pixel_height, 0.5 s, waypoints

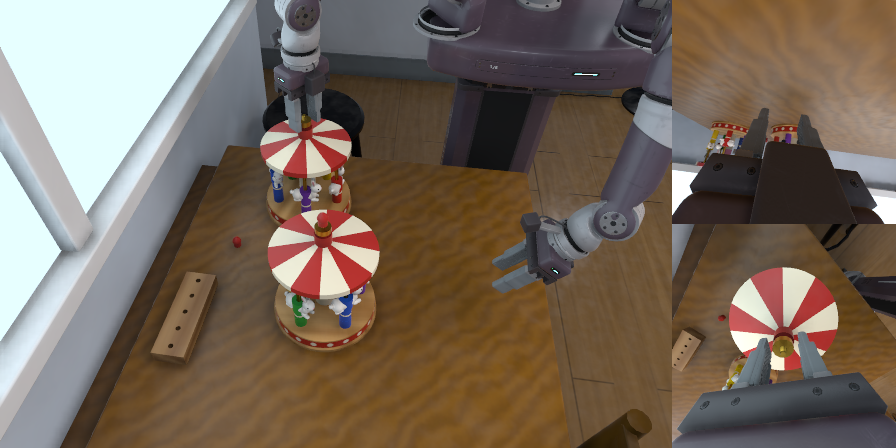R -63 598 845, 0 100 0, 73 0 69, 39. L 302 743 571, -57 81 12, -21 0 -98, 42. Base. Camera 829, 0 73 68, 100 0 0

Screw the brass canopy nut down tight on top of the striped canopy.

R304118230500392500461 L502273086 B500500500
